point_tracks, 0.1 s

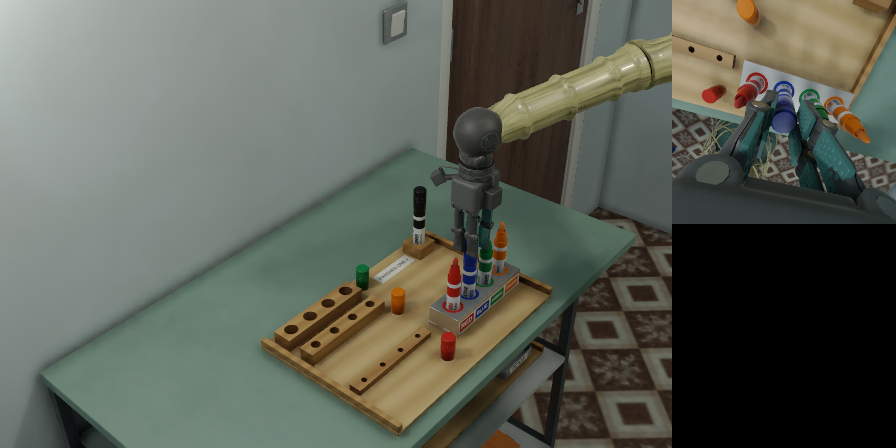R 257 31 1599, 4 83 56, 68 -43 60, 24. Camera 1105, -3 -83 -56
0: (474.2, 185.5, 1.532)
1: (463.8, 244.8, 1.586)
2: (477.3, 234.4, 1.612)

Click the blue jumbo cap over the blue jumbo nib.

0: (473.8, 192.1, 1.540)
1: (465.1, 249.6, 1.597)
2: (475.4, 241.6, 1.617)
